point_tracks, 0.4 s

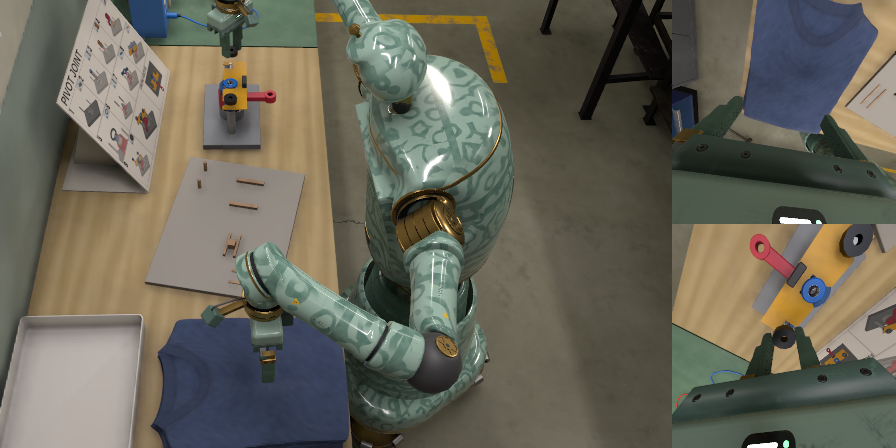R -254 -426 1876, -8 63 78, -59 60 -54, 30. L -120 203 1301, -7 63 77, -15 -77 62, 110. Base. Camera 2164, 7 -63 -77
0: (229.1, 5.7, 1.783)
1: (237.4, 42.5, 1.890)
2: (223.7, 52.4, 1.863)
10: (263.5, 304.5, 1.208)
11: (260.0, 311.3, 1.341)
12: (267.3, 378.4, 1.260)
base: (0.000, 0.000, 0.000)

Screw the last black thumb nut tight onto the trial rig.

0: (229.0, 8.0, 1.788)
1: (233.3, 47.4, 1.887)
2: (227.9, 51.4, 1.876)
10: (263.5, 304.5, 1.208)
11: (260.0, 311.4, 1.341)
12: (267.3, 378.4, 1.260)
